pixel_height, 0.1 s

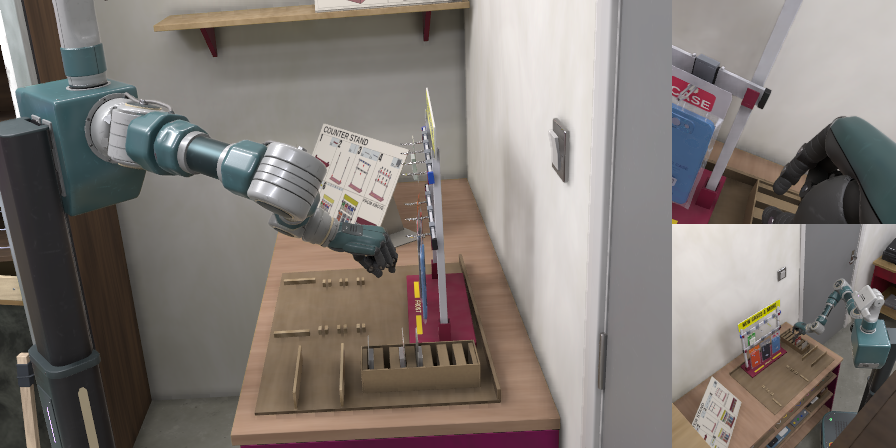R 42 688 1505, 36 92 18, 93 -33 -16, 4, tips 15 33 124, 16 60 126, 7 44 74, -10 40 66, -21 39 59. Base. Camera 903, -3 36 93, 100 8 0

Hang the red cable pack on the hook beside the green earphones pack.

R387295179499500498501t500500500i500500500m500500500r500500500l500500500 B500500500
